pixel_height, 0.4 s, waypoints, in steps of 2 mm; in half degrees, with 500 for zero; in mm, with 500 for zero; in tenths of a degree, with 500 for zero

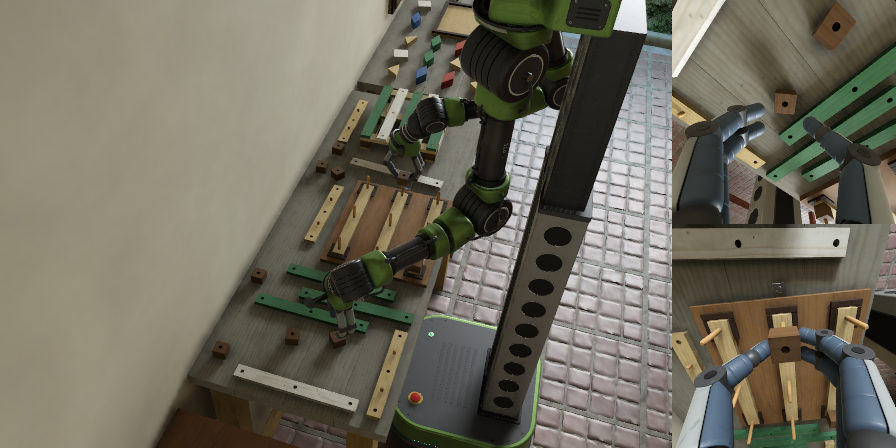R 198 1279 1507, 4 100 -1, 95 -4 -32, 25, tips 0 -20 144, 12 22 146, -12 22 146. L 8 1298 992, 0 100 0, -39 0 92, 42, tips 0 30 145, 12 -29 146, -12 -28 146. Base. Camera 2231, 0 70 71, 100 0 0

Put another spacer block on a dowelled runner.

R402178470500500500485t500528487i500473489m500474489 L337321466500500500499t500499500i500501500m500500500 B500500500
